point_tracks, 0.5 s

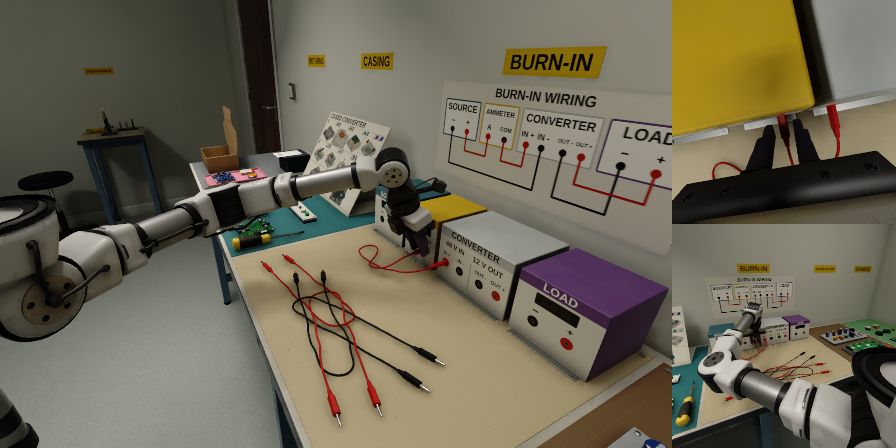R 196 55 824, 37 75 54, 44 37 -82, 26. Base. Camera 466, -2 -90 -43
0: (404.8, 206.8, 0.758)
1: (412.3, 242.4, 0.842)
2: (424.7, 250.8, 0.805)
base: (0.000, 0.000, 0.000)

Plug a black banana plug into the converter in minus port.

0: (373.4, 204.0, 0.706)
1: (374.3, 241.2, 0.798)
2: (392.2, 246.6, 0.772)
